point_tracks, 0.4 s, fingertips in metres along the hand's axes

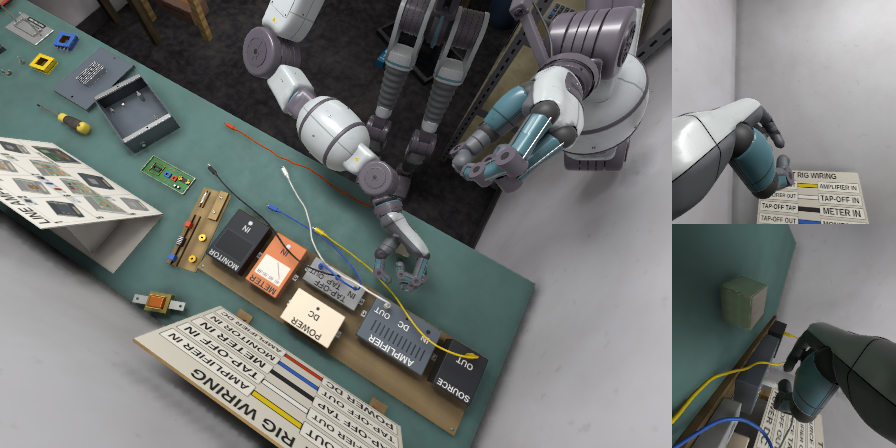R 133 147 752, -35 93 -5, 93 34 -13, 6, tips 24 39 133, 26 77 136, 9 54 93. L 146 -57 383, -72 61 32, 2 -45 89, 5, tips 24 -40 133, 27 -77 135, 8 -54 93. Base. Camera 1650, 3 -33 -94
0: (410.2, 237.9, 0.759)
1: (387.3, 284.5, 0.754)
2: (398.0, 288.6, 0.751)
3 thumb: (0.024, 0.039, 0.133)
4 index: (0.026, 0.077, 0.136)
5 middle: (0.009, 0.054, 0.093)
10: (555.4, 100.2, 0.344)
11: (455.9, 171.6, 0.394)
12: (462.7, 178.3, 0.372)
13 thumb: (0.024, -0.040, 0.133)
14 index: (0.027, -0.077, 0.135)
15 middle: (0.008, -0.054, 0.093)
base: (0.000, 0.000, 0.000)

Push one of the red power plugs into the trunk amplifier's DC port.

0: (415.8, 223.2, 0.742)
1: (389.2, 268.4, 0.756)
2: (399.6, 273.4, 0.748)
3 thumb: (0.024, 0.040, 0.133)
4 index: (0.026, 0.077, 0.135)
5 middle: (0.008, 0.054, 0.092)
10: (554.9, 100.7, 0.345)
11: (455.6, 172.0, 0.395)
12: (462.6, 178.8, 0.372)
13 thumb: (0.024, -0.039, 0.134)
14 index: (0.026, -0.077, 0.135)
15 middle: (0.009, -0.054, 0.093)
